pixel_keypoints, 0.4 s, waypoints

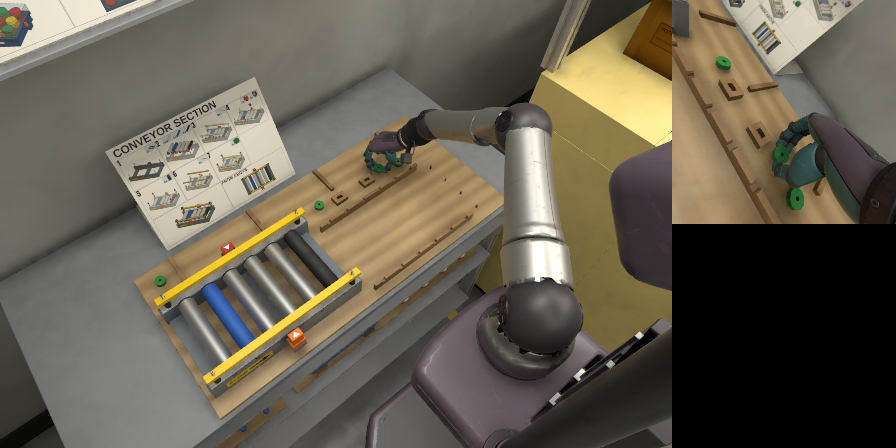R 125 -163 1420, -2 55 84, -92 -34 20, 20, tips 15 30 124, 24 65 125, 6 64 125, -10 41 57, -21 41 52. Base. Camera 1130, -1 -56 -83

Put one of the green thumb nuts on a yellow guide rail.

R539348438540396444531395440t502512497i499493498m500496498r500502499l500501499 B500500500
